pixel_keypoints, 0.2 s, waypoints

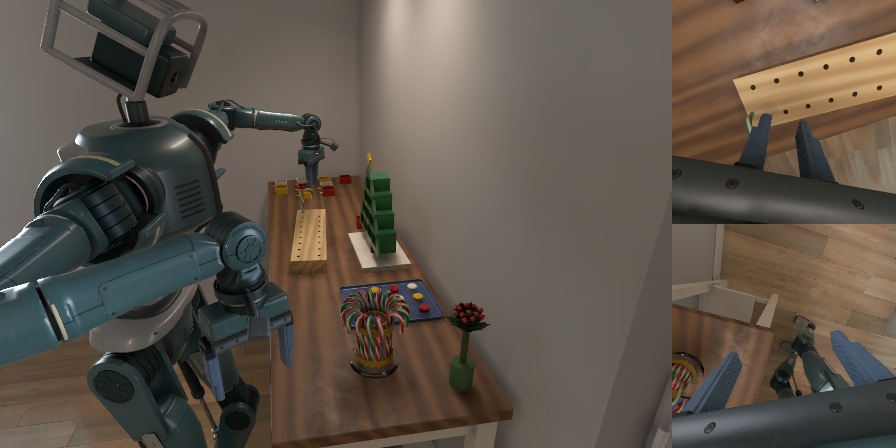R -117 211 619, 3 92 40, -80 26 -54, 96. L -86 -155 1576, 1 92 40, -45 36 -82, 27. Base. Camera 679, -3 -92 -40

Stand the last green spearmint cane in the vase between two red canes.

R408613500452693500379747500 L474385524474437520478429528
